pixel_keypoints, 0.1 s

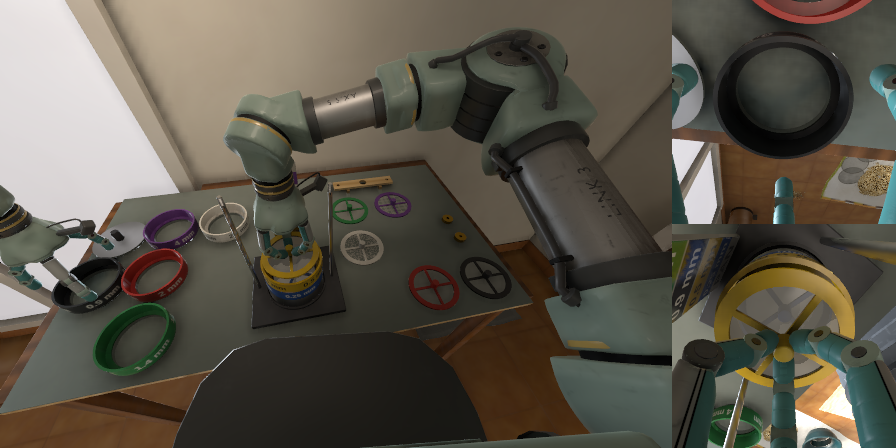R -93 49 485, 0 68 73, 24 71 -66, 10, tips 0 -13 146, 12 7 146, -11 6 146. L -552 106 526, 0 68 73, 76 48 -44, 137, tips 0 77 146, 67 -38 146, -67 -38 147. Base. Head -3 47. Camera 537, 0 -68 -73

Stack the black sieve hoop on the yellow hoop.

R444478526453537514454548528t500514493i483490489m517489488 L201528532261614526239549528t500500500i500500500m501500499 B500500500
